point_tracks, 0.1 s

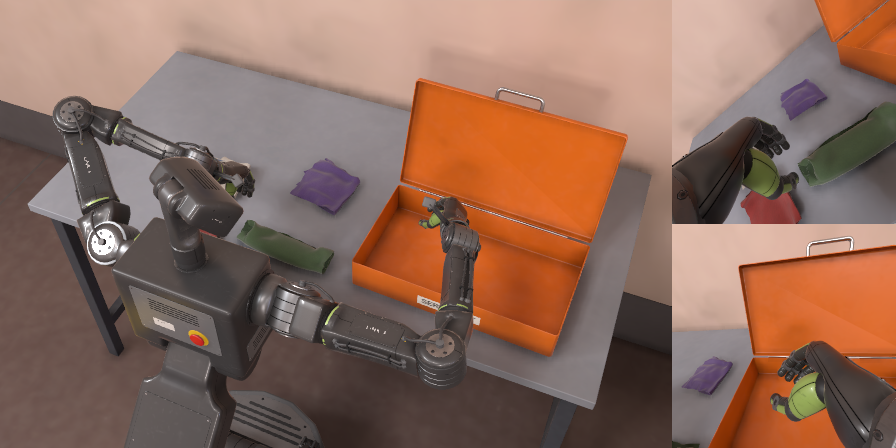R 220 -18 1834, -49 13 86, 60 -67 44, 27, tips 15 26 124, 21 67 125, 4 68 126, -13 68 121, -28 70 110. L -240 -64 1959, 8 69 72, -51 65 -57, 36, tips 15 -22 124, 21 -73 126, 4 -72 125, -13 -73 121, -27 -75 109. Base. Camera 1562, -2 -67 -74
0: (459.1, 208.0, 1.730)
1: (422.1, 222.0, 1.824)
2: (432.9, 209.0, 1.844)
3: (0.015, 0.026, 0.124)
4: (0.021, 0.067, 0.125)
5: (0.004, 0.068, 0.126)
6: (-0.013, 0.068, 0.121)
7: (-0.028, 0.070, 0.110)
10: (232.3, 162.4, 1.873)
11: (234.1, 204.6, 1.943)
12: (246.9, 190.9, 1.974)
13: (0.015, -0.022, 0.124)
14: (0.021, -0.073, 0.126)
15: (0.004, -0.072, 0.125)
16: (-0.013, -0.073, 0.121)
17: (-0.027, -0.075, 0.109)
base: (0.000, 0.000, 0.000)

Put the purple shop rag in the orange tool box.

0: (435.6, 204.9, 1.767)
1: (396.2, 222.1, 1.847)
2: (405.3, 209.8, 1.873)
5: (0.004, 0.067, 0.126)
10: (232.3, 162.3, 1.873)
11: (234.2, 204.6, 1.943)
12: (246.9, 190.8, 1.975)
13: (0.015, -0.021, 0.125)
14: (0.021, -0.072, 0.125)
17: (-0.028, -0.075, 0.110)
